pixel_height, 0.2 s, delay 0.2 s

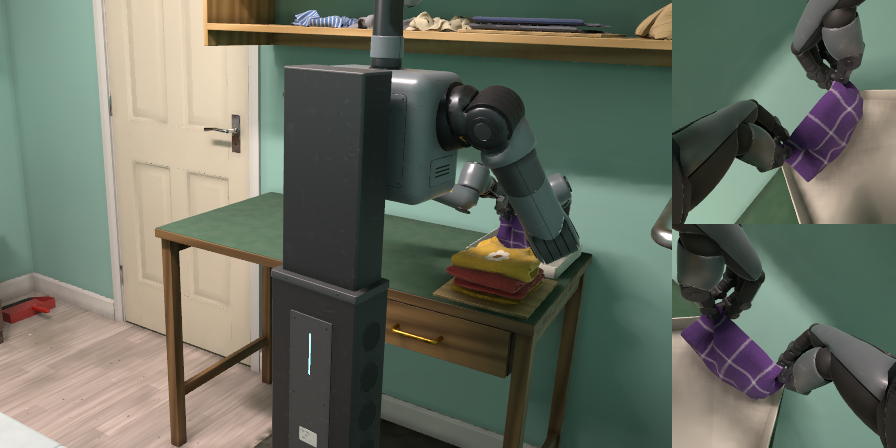R 622 519 1782, 23 91 35, 34 -41 85, 0, tips 16 46 121, 24 57 125, 6 54 124, -13 50 121. L 509 522 1854, 22 91 36, -72 40 -56, 0, tips 17 -44 121, 24 -57 124, 6 -57 125, -13 -52 121. Base. Camera 637, 1 29 96, 100 -3 0

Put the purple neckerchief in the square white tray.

R549231098494500504500t504522489i499482492m500493496r500500500 L502223095494500504500t505478489i499516493m500509495r500500500 B500500500
